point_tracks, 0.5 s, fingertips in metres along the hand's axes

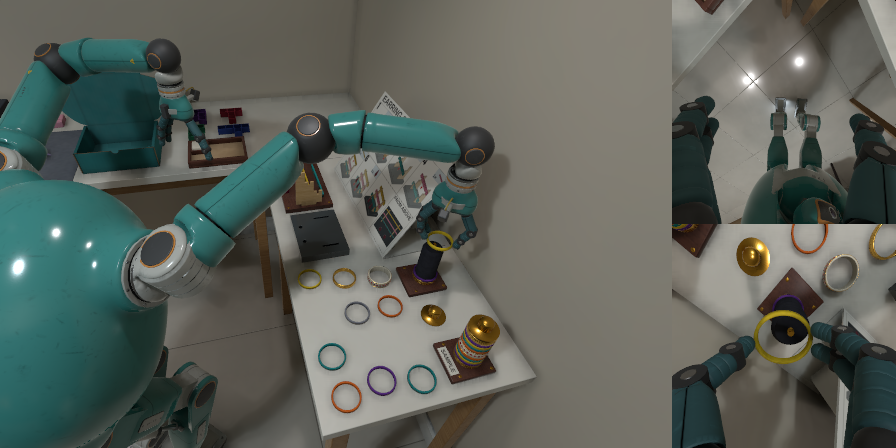R 237 28 855, -6 72 69, -87 -37 31, 55, tips 0 -37 146, 12 34 147, -12 35 146. L -399 -205 1010, -6 73 69, 89 34 -29, 126, tips 0 75 145, 12 -74 147, -12 -74 147. Base. Camera 758, 6 -72 -69
0: (455.0, 194.2, 0.772)
1: (456.4, 241.9, 0.843)
2: (424.5, 229.3, 0.866)
3 thumb: (0.000, -0.037, 0.146)
4 index: (0.012, 0.034, 0.147)
5 middle: (-0.012, 0.035, 0.146)
10: (174.6, 103.3, 0.928)
11: (206.9, 153.8, 0.989)
12: (164.2, 138.1, 1.032)
13 thumb: (0.000, 0.075, 0.145)
14 index: (0.012, -0.074, 0.147)
15 middle: (-0.012, -0.074, 0.147)
base: (0.000, 0.000, 0.000)

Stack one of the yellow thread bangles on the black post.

0: (450.6, 194.9, 0.782)
1: (451.8, 241.3, 0.854)
2: (421.4, 230.1, 0.875)
3 thumb: (0.000, -0.036, 0.146)
4 index: (0.012, 0.031, 0.146)
10: (174.7, 103.3, 0.928)
11: (207.0, 153.8, 0.989)
12: (164.3, 138.1, 1.031)
